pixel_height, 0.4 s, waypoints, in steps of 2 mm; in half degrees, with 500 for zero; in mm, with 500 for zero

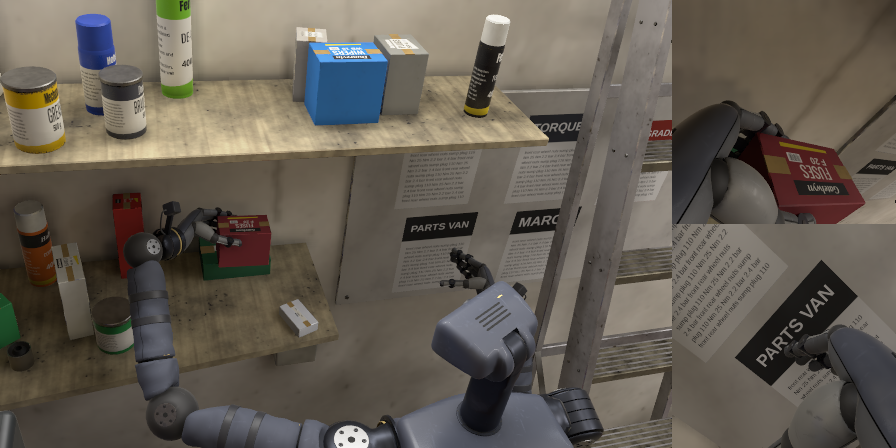R 393 1045 1266, -93 -1 36, 35 -11 93, 96, tips 15 -12 123, 21 106 124, 4 106 125, -13 107 122, -28 104 102. L -138 884 1141, 90 34 25, 25 4 -97, 64, tips 15 -8 125, 20 -88 127, 4 -87 125, -12 -87 122, -27 -90 109. Camera 2394, 6 59 80, 100 -10 0

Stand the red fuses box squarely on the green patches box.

R449267675 L226218741500499500485t500483499i500503500m500508499r500502500l500501500
